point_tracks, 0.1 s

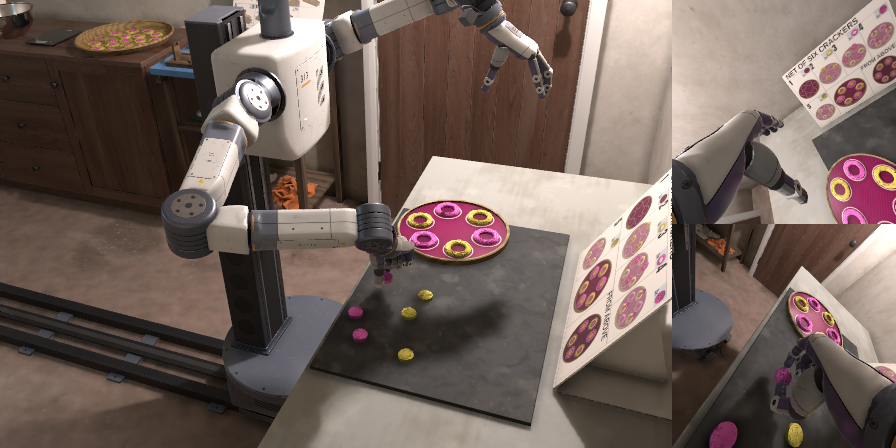R 103 113 1377, 6 84 54, 39 -52 76, 14, tips 17 26 107, 18 66 108, 7 43 64, -10 41 57, -21 40 52. L 369 -278 1377, 6 84 54, -92 -16 35, 96, tips 15 12 123, 21 -106 124, 4 -106 125, -13 -107 122, -28 -104 102. Base. Camera 894, -6 -84 -54
0: (383.7, 229.1, 1.312)
1: (382.0, 282.2, 1.364)
2: (387.4, 272.7, 1.390)
3: (0.017, 0.026, 0.107)
4: (0.018, 0.066, 0.108)
5: (0.007, 0.043, 0.064)
6: (-0.010, 0.041, 0.057)
7: (-0.021, 0.040, 0.052)
10: (518.4, 31.3, 1.312)
11: (484.9, 86.3, 1.397)
12: (541.8, 91.5, 1.357)
13: (0.015, 0.012, 0.123)
14: (0.021, -0.106, 0.124)
15: (0.004, -0.106, 0.125)
16: (-0.013, -0.107, 0.122)
17: (-0.028, -0.104, 0.102)
base: (0.000, 0.000, 0.000)

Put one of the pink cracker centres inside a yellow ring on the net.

0: (401.5, 212.7, 1.338)
1: (399.9, 263.5, 1.396)
2: (403.4, 258.3, 1.411)
3: (0.017, 0.030, 0.105)
4: (0.018, 0.062, 0.106)
5: (0.007, 0.044, 0.064)
6: (-0.011, 0.042, 0.057)
7: (-0.021, 0.041, 0.051)
10: (518.6, 31.4, 1.312)
11: (485.1, 86.4, 1.398)
12: (542.0, 91.6, 1.357)
